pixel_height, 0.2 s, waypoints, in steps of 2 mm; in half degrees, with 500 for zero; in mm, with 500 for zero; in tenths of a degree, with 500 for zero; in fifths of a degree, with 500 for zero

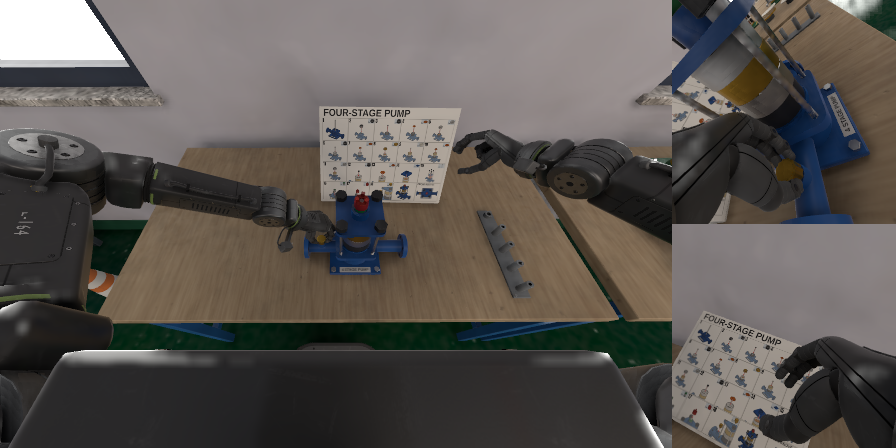R 281 346 393, -50 81 30, 0 -34 94, 38, tips 13 14 104, 20 65 105, 5 64 105, -8 34 55, -17 33 50. L -43 554 302, 0 100 -1, -94 0 -33, 18, tips 13 -25 104, 20 -55 105, 4 -56 104, -9 -34 53, -17 -33 47. Base. Head 0 57. Camera 1438, 0 84 54, 100 0 0

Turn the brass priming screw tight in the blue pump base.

R461159546500500500501t500500500i500500500m500500500r500501500l500500500 L320238443501523500485t501482493i499511497m501512496r500500498l501499499 B500500500
